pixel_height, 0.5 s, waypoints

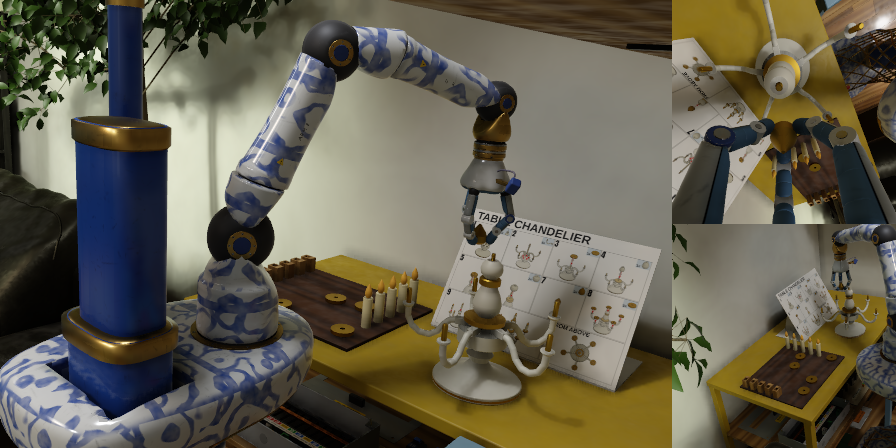R 293 299 1166, 0 100 0, -98 0 20, 24, tips 0 -21 146, 18 10 146, -17 9 146. Base. Camera 582, 2 25 97, 100 -7 0

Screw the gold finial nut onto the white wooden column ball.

R487233294499496501485t500512495i484491492m515492493 B500500500
